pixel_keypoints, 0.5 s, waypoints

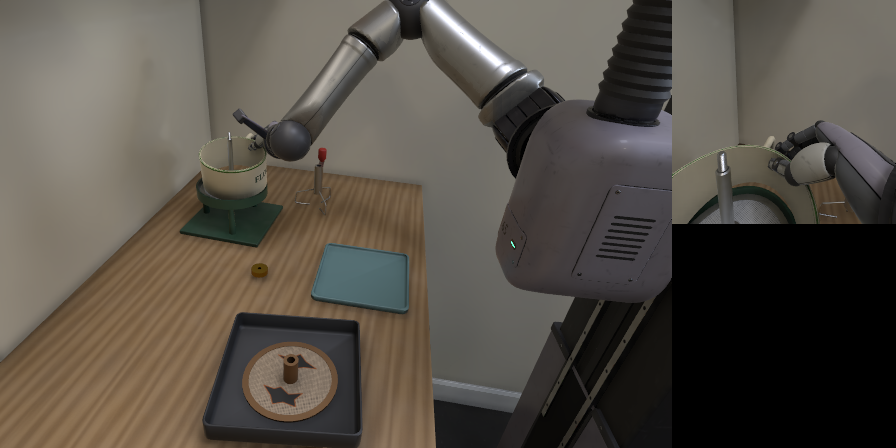R -174 -165 900, -70 28 66, 36 -66 66, 0, tips 15 36 103, 20 45 105, 4 43 104, -8 36 47. Base. Camera 1359, 7 -85 -52

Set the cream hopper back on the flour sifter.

R451347505413390501418383502t495526485i497487494m501492495r500500500
